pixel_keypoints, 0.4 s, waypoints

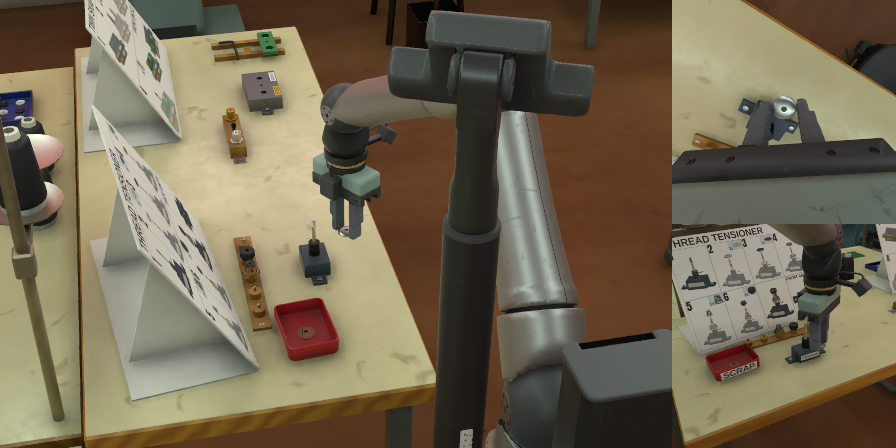R 18 3 1856, 1 82 58, 70 40 -59, 29. Camera 1143, -2 -82 -57

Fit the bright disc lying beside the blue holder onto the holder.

R488379483484471478495476489
